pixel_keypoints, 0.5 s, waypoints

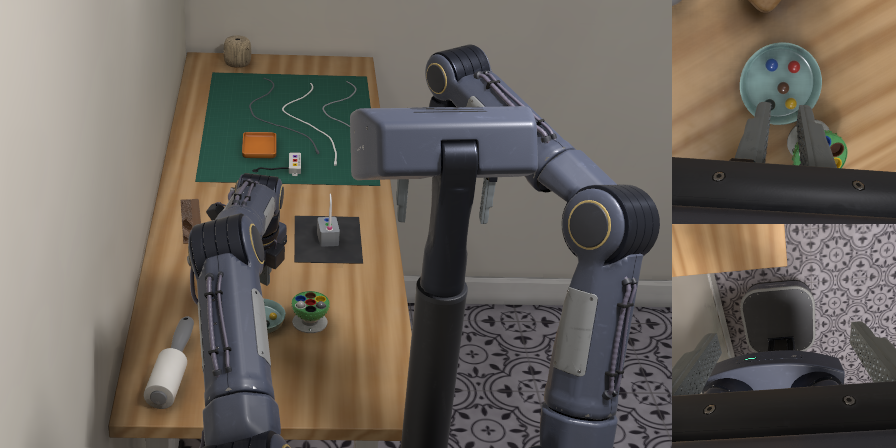R 157 -16 1642, -4 85 53, 100 2 5, 110. L -140 109 2035, -5 70 71, 52 -59 62, 22. Camera 2130, 4 -85 -53

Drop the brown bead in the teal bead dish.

R613374500561481500649484500 L423500488436547496408593481
